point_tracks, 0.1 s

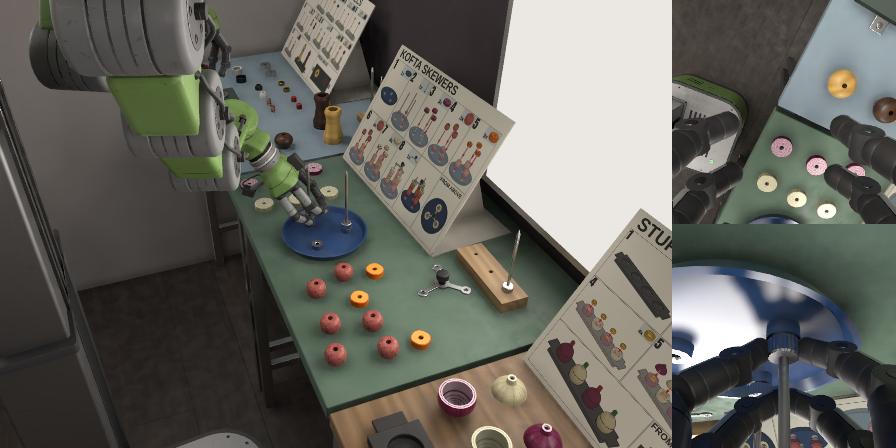R -42 -24 1309, 60 65 47, 0 -59 81, 13, tips 18 -14 146, 18 15 145, -18 5 144, -18 -5 145. L -290 -329 1382, 1 80 60, 70 -43 57, 56, tips 18 36 146, 18 -36 146, -18 -35 146, -18 36 146. Base. Camera 795, -1 -80 -59
0: (277.8, 171.7, 1.252)
1: (314.7, 216.0, 1.295)
2: (315.1, 206.9, 1.322)
3: (0.018, -0.014, 0.146)
4: (0.018, 0.015, 0.145)
5: (-0.018, 0.005, 0.144)
6: (-0.018, -0.005, 0.145)
10: (194.3, 17.9, 1.311)
11: (216.2, 67.4, 1.404)
12: (187.8, 77.8, 1.361)
13: (0.018, 0.036, 0.146)
14: (0.018, -0.036, 0.146)
15: (-0.018, -0.035, 0.146)
16: (-0.018, 0.036, 0.146)
base: (0.000, 0.000, 0.000)

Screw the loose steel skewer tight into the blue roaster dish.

0: (277.5, 171.1, 1.251)
1: (314.4, 213.8, 1.300)
2: (314.7, 208.2, 1.316)
3: (0.018, -0.001, 0.140)
4: (0.018, -0.004, 0.137)
5: (-0.018, -0.012, 0.135)
6: (-0.018, 0.012, 0.135)
10: (194.1, 17.8, 1.310)
11: (216.0, 67.4, 1.403)
12: (187.6, 77.8, 1.360)
15: (-0.018, -0.036, 0.147)
